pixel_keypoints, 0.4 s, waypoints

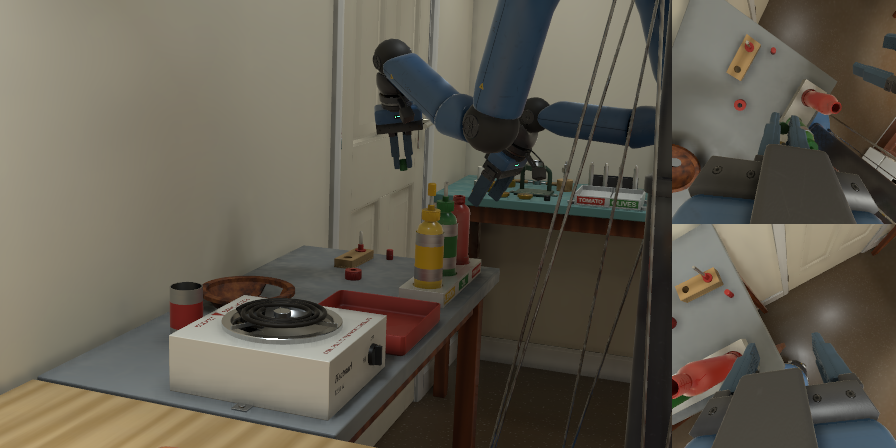R 338 -62 2122, -39 77 51, 65 -16 74, 76. L 140 -132 1964, 12 89 43, 99 -10 -7, 15. Base. Camera 521, 2 -98 -21

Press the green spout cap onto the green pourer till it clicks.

R673394500 L601311493601393495592393493 B501500500
